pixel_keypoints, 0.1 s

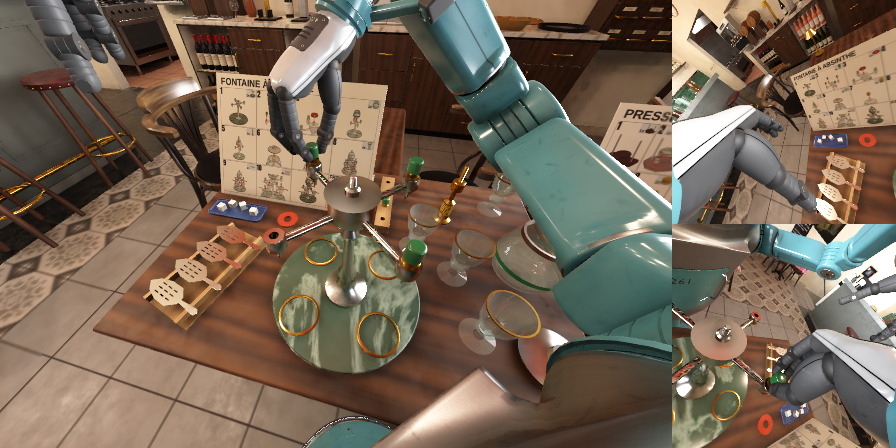R -35 -106 310, 0 66 75, -85 39 -35, 9, tips 15 33 124, 24 57 126, 6 56 125. L -224 -155 210, 0 67 74, 45 66 -60, 96, tips 15 12 123, 21 -106 124, 4 -106 125. Base. Camera 424, 0 -67 -74

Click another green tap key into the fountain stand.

R465230521480388509468394520t501513496i498492497m500495498 L113058500 B500500500
